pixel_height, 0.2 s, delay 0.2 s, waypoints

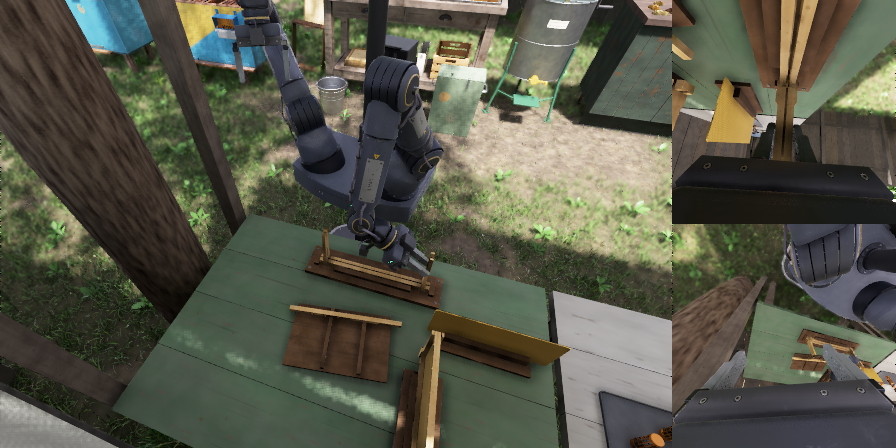R -200 396 886, 2 96 -30, 100 0 7, 110. L 223 731 488, 77 58 -27, 33 1 95, 24. Base. Camera 845, -1 75 66, 100 2 0

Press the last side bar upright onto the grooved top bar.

R264075449 L423269099500500500476 B500500500
